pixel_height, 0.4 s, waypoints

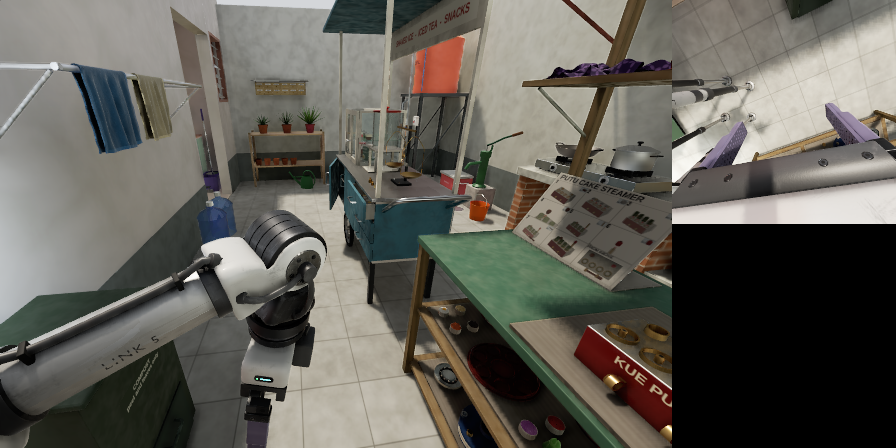R -88 357 247, -17 99 2, 2 -1 100, 110. Base. Head 20 24. Camera 540, 0 41 91, 100 0 0

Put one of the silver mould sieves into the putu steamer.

R269392182 B542549355
